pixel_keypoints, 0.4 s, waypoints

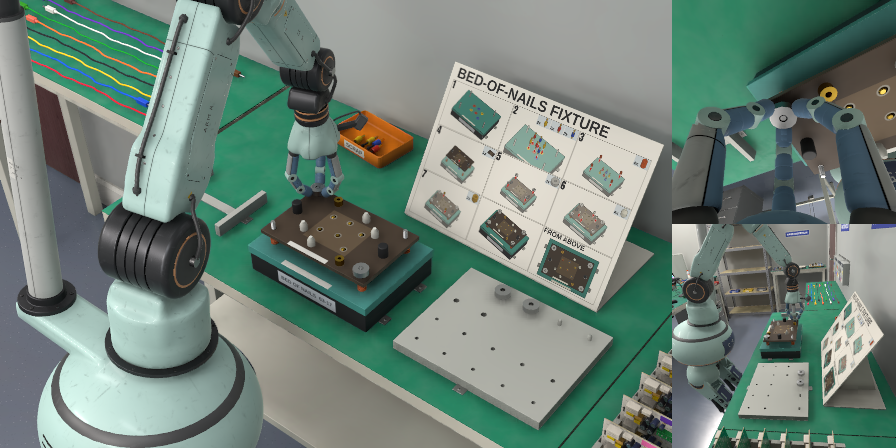R -33 -68 1916, 6 77 64, -16 64 -75, 21, tips 0 -19 146, 16 9 146, -16 9 146. Base. Camera 2081, -5 -77 -64

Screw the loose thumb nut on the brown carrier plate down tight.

R476361500483435497479449503t500510495i484496492m514490493 B500500500
